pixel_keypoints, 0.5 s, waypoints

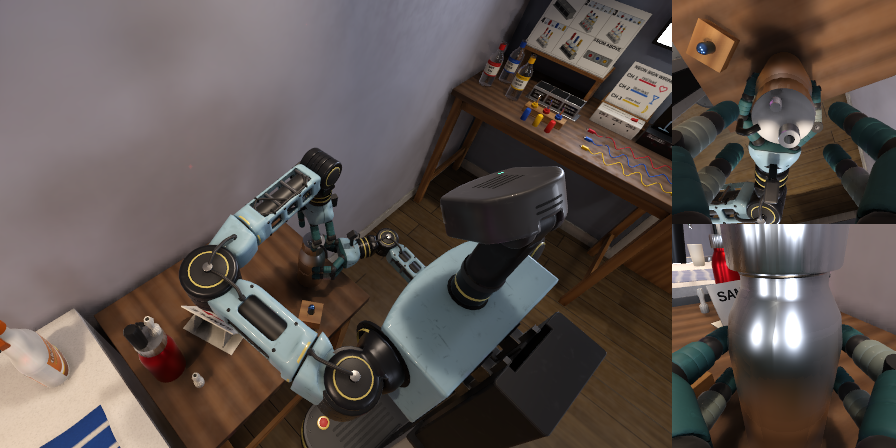R -66 102 1018, -95 21 -21, -30 -77 57, 66, tips 19 -41 130, 19 42 131, -19 42 131, -19 -41 131. L -54 23 921, -10 62 78, -41 -74 54, 64, tips 18 40 131, 19 -40 131, -19 -41 131, -19 40 131. Base. Camera 951, 11 -62 -77

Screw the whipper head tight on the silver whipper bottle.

R516539502479569506473538498t499526496i501461490m501460490r501538491 L481465500460511471495513530i500499500m500500500r500500500 B500500500
